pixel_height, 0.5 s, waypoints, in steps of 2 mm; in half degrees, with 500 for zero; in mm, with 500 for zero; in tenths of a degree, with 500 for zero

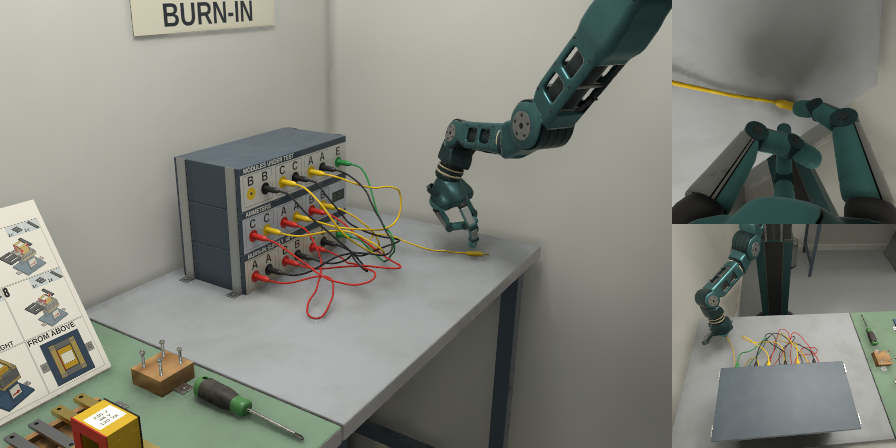R 296 552 1435, 37 93 -7, 91 -37 -17, 30, tips 0 30 106, 18 10 152, -17 10 152. Base. Camera 1441, 0 34 94, 100 1 0

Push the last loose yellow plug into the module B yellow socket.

R466249432500499500499t500500501i500500500m500500500 B500500500
